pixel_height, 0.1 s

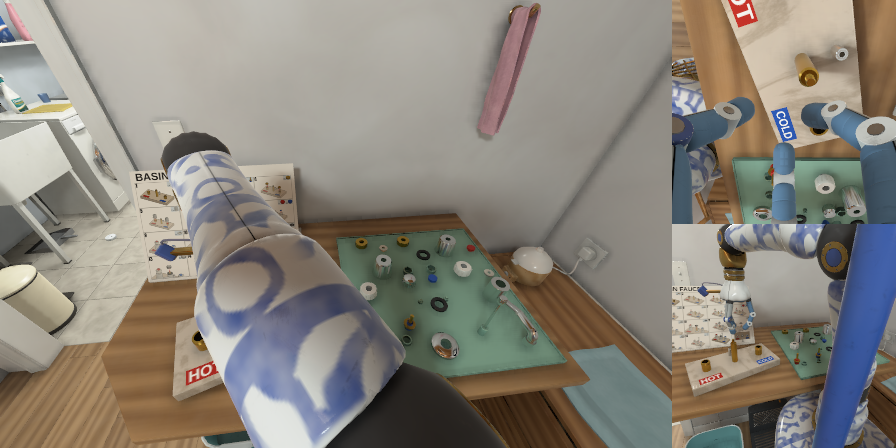R -164 384 279, -1 100 0, 39 0 92, 38, tips 0 -34 147, 20 12 147, -20 12 147. Base. Camera 570, 0 62 78, 100 0 0

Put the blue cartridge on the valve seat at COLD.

R263294180500500499488t500512500i496498500m504498500 B500500500
